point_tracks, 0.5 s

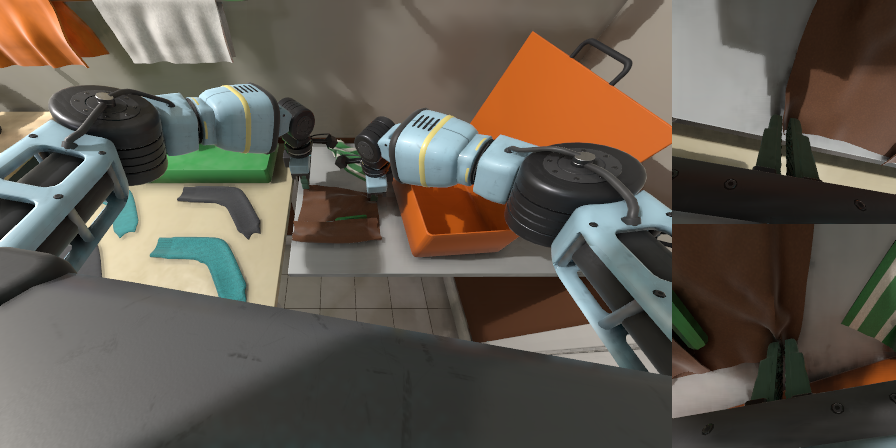R 111 -84 655, 13 44 89, -2 -90 45, 5. L -92 -124 678, 1 54 84, 1 84 -54, 7. Base. Head 9 57. Camera 1307, 0 -54 -84
0: (374.2, 166.9, 0.548)
1: (373.4, 197.8, 0.649)
2: (372.6, 190.6, 0.660)
10: (299.0, 149.9, 0.577)
11: (304.4, 185.5, 0.671)
12: (304.9, 178.9, 0.685)
base: (0.000, 0.000, 0.000)
head: (0.162, 0.999)

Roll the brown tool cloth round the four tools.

0: (374.3, 166.1, 0.546)
1: (373.8, 200.2, 0.642)
2: (372.4, 187.2, 0.662)
10: (298.7, 149.1, 0.575)
11: (304.0, 187.0, 0.664)
12: (304.8, 176.4, 0.688)
head: (0.161, 0.999)
